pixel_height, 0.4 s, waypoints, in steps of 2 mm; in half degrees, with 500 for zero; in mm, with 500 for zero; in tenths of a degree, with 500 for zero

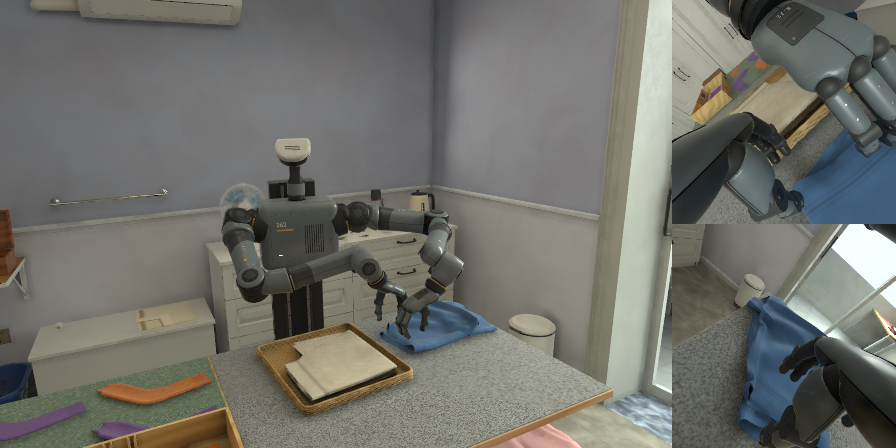R 161 625 1388, -1 100 0, 90 1 44, 68, tips 17 4 123, 27 89 125, 6 89 124, -16 89 121. L 216 628 1282, -2 100 4, 95 0 31, 46, tips 16 -15 123, 26 -78 125, 6 -78 125, -15 -78 121. Base. Camera 1541, -1 22 97, 100 3 0

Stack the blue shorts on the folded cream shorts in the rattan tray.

R390329429500499499501t500500500i500500500m500500500r500500500 L412344429500499500499t500500501i500500500m500500500r500500500 B500500500
